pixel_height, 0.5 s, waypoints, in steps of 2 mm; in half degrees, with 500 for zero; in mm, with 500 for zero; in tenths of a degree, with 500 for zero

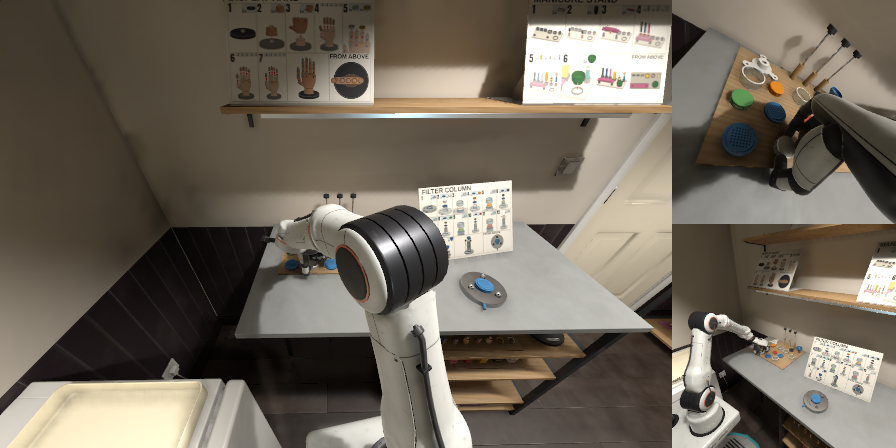R -89 641 628, 1 100 1, 36 -2 93, 20, tips 24 37 154, 24 96 156, 9 61 97, -14 57 87, -30 57 79. Base. Camera 1553, 0 57 82, 100 0 0

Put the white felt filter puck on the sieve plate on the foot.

R319260472500500500485t501505499i501495498m500501493r499502494l500502494 B500500500
